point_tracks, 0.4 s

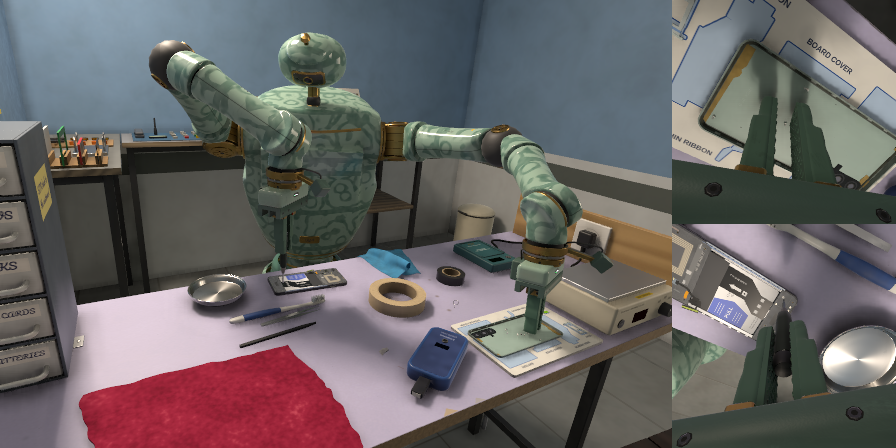R -102 42 791, -6 94 33, -38 28 -88, 11. L 351 178 723, -2 97 24, -67 17 -73, 12. Base. Camera 419, 5 -94 -34
0: (283.7, 184.5, 0.751)
1: (286.4, 241.8, 0.805)
2: (278.5, 247.1, 0.777)
10: (541.5, 259.1, 0.694)
11: (529.0, 326.2, 0.712)
12: (534.6, 319.9, 0.735)
base: (0.000, 0.000, 0.000)

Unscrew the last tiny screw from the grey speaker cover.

0: (283.8, 184.5, 0.751)
1: (285.0, 242.7, 0.800)
2: (280.0, 246.1, 0.782)
10: (542.8, 255.9, 0.692)
11: (530.2, 323.2, 0.710)
12: (535.8, 317.1, 0.733)
